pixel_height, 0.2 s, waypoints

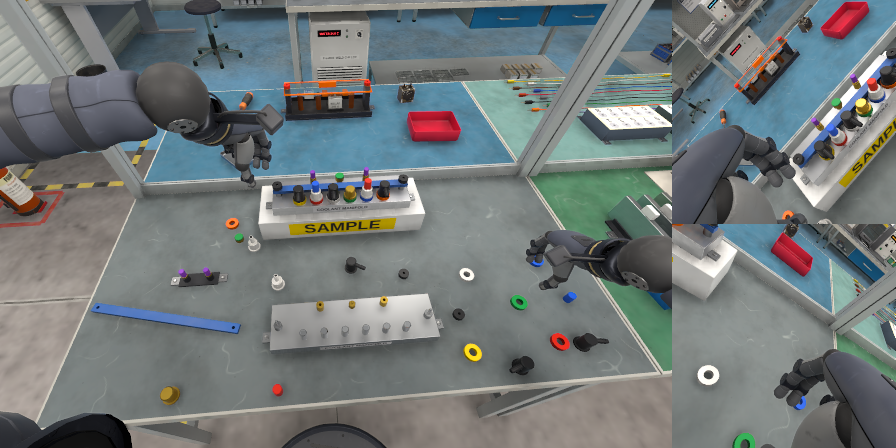R 403 535 313, 0 100 -1, 10 1 99, 45, tips 15 17 124, 24 76 125, 6 77 125, -10 40 66, -21 39 59. L -144 376 425, 0 100 0, -19 0 -98, 33, tips 15 -23 124, 24 -71 125, 6 -71 125, -10 -40 66, -21 -39 59. Base. Camera 694, 0 78 63, 100 0 0

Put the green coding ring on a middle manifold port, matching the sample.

R532282109500503500502t500499500i500501500m500501500r500500501l500500500 L251186268500493500492t500492498i500505499m500503498r500500500l500499499 B500500500
